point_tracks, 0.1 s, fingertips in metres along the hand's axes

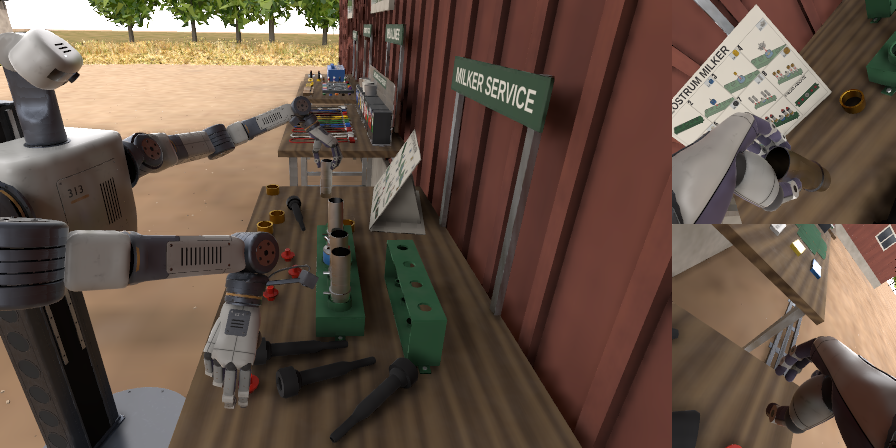R -155 268 691, -13 89 43, -4 43 -90, 36, tips 15 21 125, 24 72 126, 6 72 125, -10 40 66, -22 39 59. L -36 -216 1533, -2 90 43, -96 -14 25, 36, tips 15 -22 124, 21 -73 125, 3 -74 126, -12 -68 121, -28 -70 109. Base. Camera 641, 1 -90 -43
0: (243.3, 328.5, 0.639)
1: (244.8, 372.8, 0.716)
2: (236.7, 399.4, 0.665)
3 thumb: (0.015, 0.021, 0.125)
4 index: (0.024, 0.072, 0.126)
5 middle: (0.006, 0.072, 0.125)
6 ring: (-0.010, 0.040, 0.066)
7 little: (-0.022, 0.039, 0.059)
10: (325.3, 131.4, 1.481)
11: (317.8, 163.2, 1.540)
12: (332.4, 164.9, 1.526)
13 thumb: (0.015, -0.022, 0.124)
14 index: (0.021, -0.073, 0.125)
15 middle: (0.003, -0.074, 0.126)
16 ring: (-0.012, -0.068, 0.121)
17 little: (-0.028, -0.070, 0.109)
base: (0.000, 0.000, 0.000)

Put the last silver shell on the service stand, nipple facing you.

0: (243.2, 328.7, 0.639)
1: (244.8, 373.0, 0.716)
2: (236.7, 399.6, 0.665)
3 thumb: (0.015, 0.021, 0.124)
7 little: (-0.021, 0.039, 0.059)
10: (325.8, 131.1, 1.464)
11: (320.1, 163.7, 1.519)
12: (331.2, 164.5, 1.512)
13 thumb: (0.017, -0.049, 0.116)
14 index: (0.020, -0.057, 0.121)
15 middle: (0.004, -0.064, 0.123)
